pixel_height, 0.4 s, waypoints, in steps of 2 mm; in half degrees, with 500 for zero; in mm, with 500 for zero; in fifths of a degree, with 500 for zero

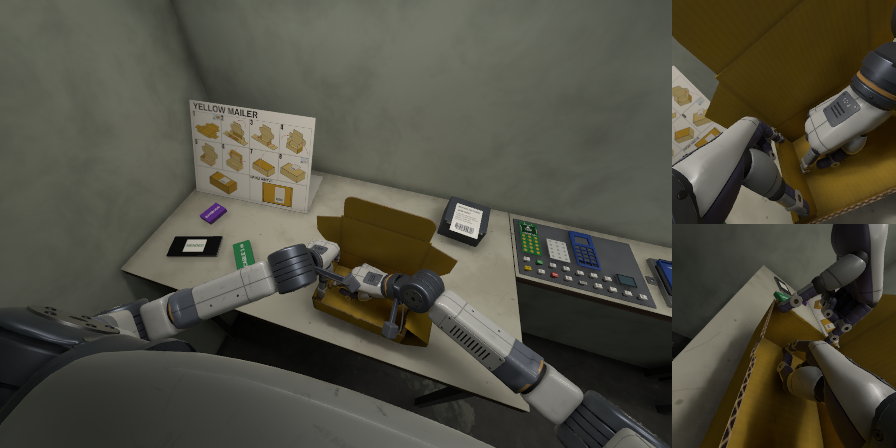R 46 677 283, -19 98 11, -84 -22 50, 0, tips 33 78 95, 30 111 121, 5 40 64, -10 37 58, -22 37 55. L -15 592 306, 5 100 -1, -34 1 -94, 65, tips 15 13 123, 16 -91 128, 6 -44 74, -10 -40 66, -21 -39 60. Head 18 52. Camera 1533, 0 79 61, 100 0 0

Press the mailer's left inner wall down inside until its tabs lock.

R352295427500501499500t500501500i498497501m500500500r500500500l501500500 L326267477498507500504t500500500i499486496m500500500l500500500
